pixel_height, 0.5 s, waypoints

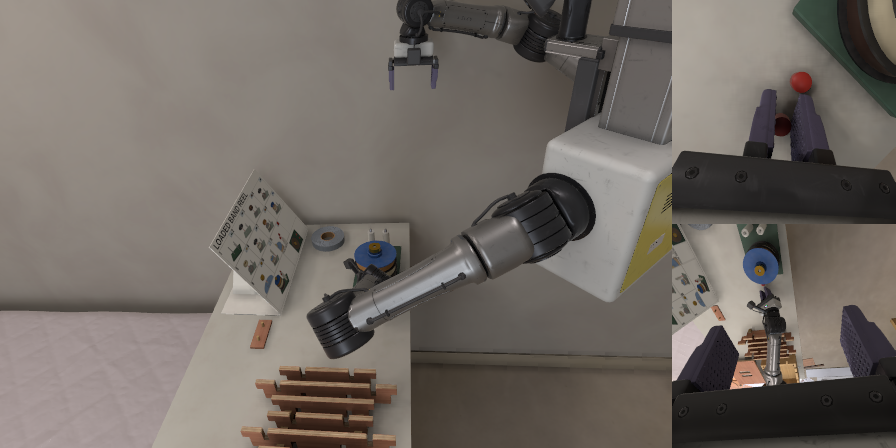R 150 413 1151, -5 100 -4, 99 5 -10, 94. L -28 958 917, -19 87 45, 92 0 38, 17. Base. Camera 987, -7 59 81, 99 12 0

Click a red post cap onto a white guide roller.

R412082574 L362246170500500500490 B500500500
